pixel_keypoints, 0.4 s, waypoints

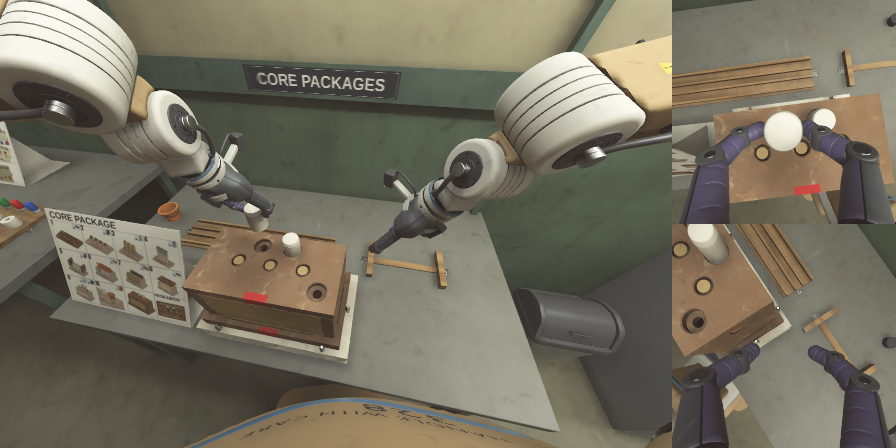R 100 29 460, -30 38 87, 72 -51 47, 50, tips 0 -33 146, 0 33 147. L -169 -27 463, 11 32 94, 96 20 -18, 32, tips 0 24 145, 0 -25 146. Base. Camera 688, 0 -68 -74

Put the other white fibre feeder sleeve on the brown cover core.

R584483500536535496558505503i500500500 L383436500426481503410476497t500472487i500540479 B511471547
